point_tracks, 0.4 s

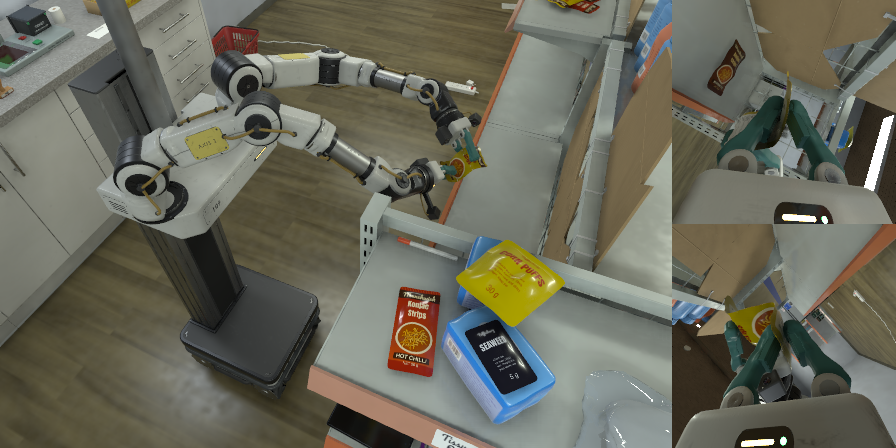R 274 -125 1112, 78 -22 59, -45 45 77, 1. L 325 -158 1093, 43 87 -25, 13 -34 -93, 1. Camera 961, -4 -63 -77
0: (414.2, 179.6, 1.042)
1: (450.4, 169.2, 1.104)
2: (444.9, 173.8, 1.120)
10: (446.1, 116.2, 1.124)
11: (472.7, 154.7, 1.084)
12: (469.2, 158.8, 1.103)

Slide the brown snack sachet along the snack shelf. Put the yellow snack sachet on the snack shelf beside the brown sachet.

0: (410.0, 182.2, 1.041)
1: (448.3, 169.4, 1.096)
2: (443.4, 173.7, 1.113)
10: (446.2, 116.2, 1.123)
11: (472.7, 154.7, 1.084)
12: (469.3, 158.7, 1.103)
